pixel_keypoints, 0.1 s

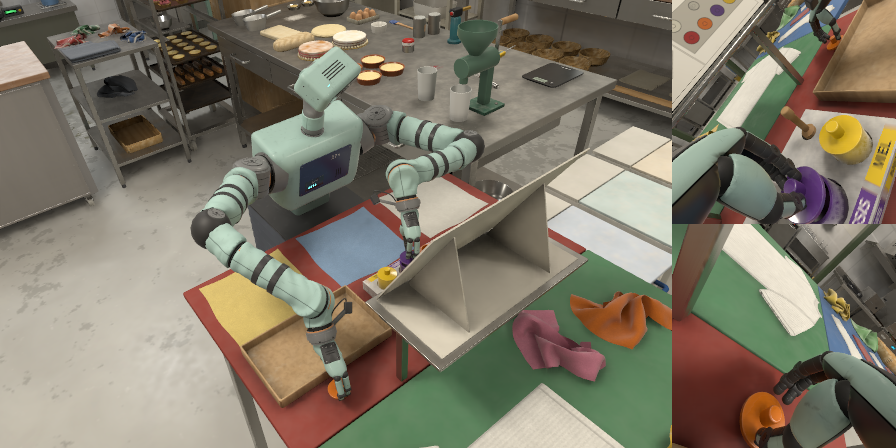R 7 352 1099, 8 78 62, 31 57 -76, 34, tips 13 16 104, 20 63 105, 5 63 105. L 194 76 1319, 7 78 62, -24 -59 77, 9, tips 12 -26 104, 21 -48 106, 6 -49 105. Base. Camera 1828, -7 -78 -62

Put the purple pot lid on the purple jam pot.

R498687500497720502506754498t500500500i500499500m500500500 L573488501571538498573545503t500494499i499504499m500502499 B500500500
